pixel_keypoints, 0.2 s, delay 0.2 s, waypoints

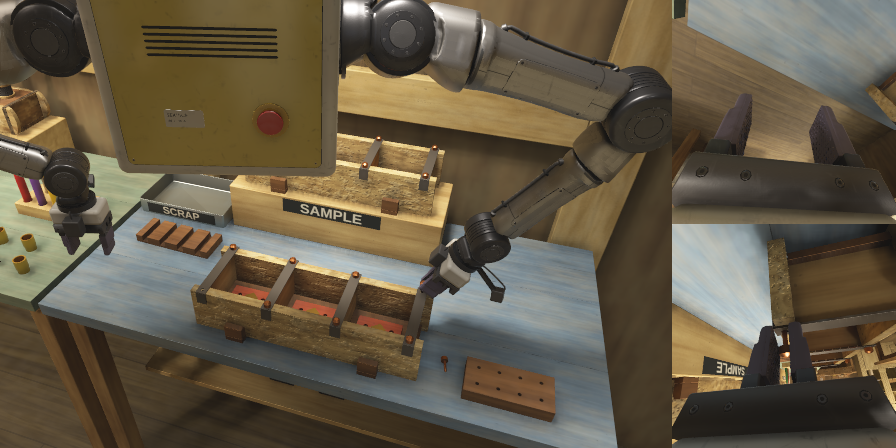R 197 128 1100, -49 59 64, -30 57 -76, 14. L -503 43 1086, -2 80 60, 100 2 2, 61. Base. Camera 888, 2 -80 -60

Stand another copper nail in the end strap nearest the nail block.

R630542500593586495593595505 L240458499276529500236529499 B500500500
